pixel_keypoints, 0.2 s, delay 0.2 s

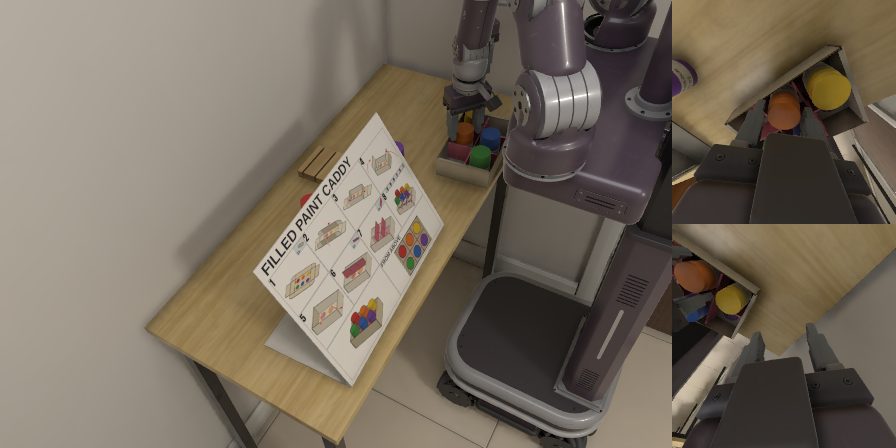R 339 -391 1384, 11 66 75, -30 -69 66, 61. L 300 -220 1345, 10 65 76, 95 -29 12, 51. Base. Camera 969, -10 -65 -75

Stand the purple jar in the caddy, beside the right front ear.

R643188500 L617277483628337484599348484 B500500500
